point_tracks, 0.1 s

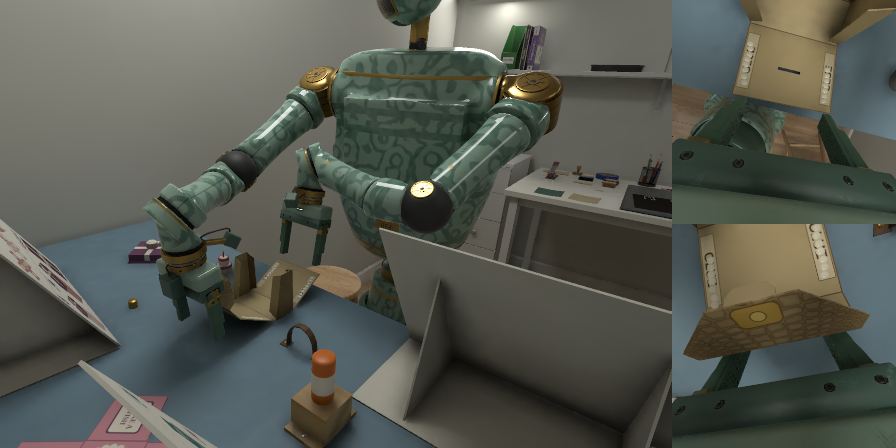R -240 172 696, 3 91 42, 82 22 -53, 85. L -82 69 904, -16 97 20, -82 -24 52, 85. Base. Camera 454, 4 -94 -34
0: (186.0, 262.0, 0.645)
1: (180.8, 310.7, 0.724)
2: (218.9, 331.4, 0.669)
10: (306.8, 201.8, 0.881)
11: (281.9, 246.7, 0.932)
12: (317.4, 259.7, 0.877)
base: (0.000, 0.000, 0.000)

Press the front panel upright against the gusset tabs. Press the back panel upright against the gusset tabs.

0: (185.8, 261.8, 0.646)
1: (180.6, 310.6, 0.724)
2: (218.7, 331.3, 0.669)
10: (307.5, 209.9, 0.887)
11: (285.4, 253.7, 0.945)
12: (320.6, 266.6, 0.889)
